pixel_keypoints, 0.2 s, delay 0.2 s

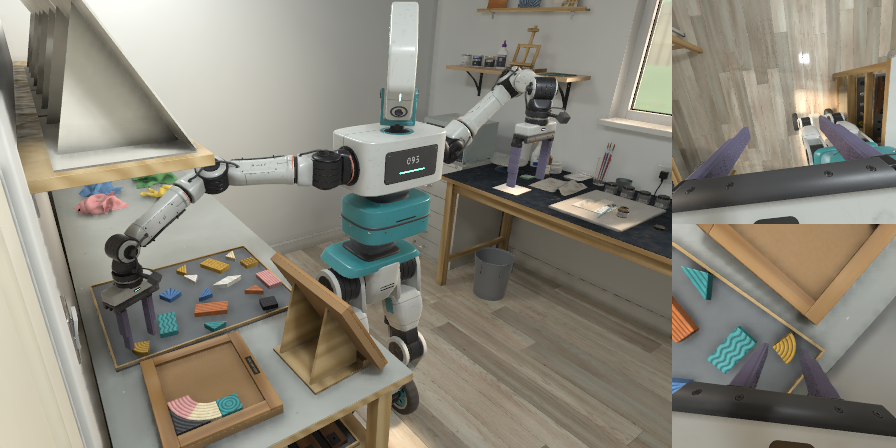R -510 295 1180, -1 92 40, -49 35 -80, 58. L 564 -134 1341, -1 91 41, -83 22 -51, 128. Base. Camera 804, 1 -91 -41

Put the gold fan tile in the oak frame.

R297617503317662504293686504 B500500500
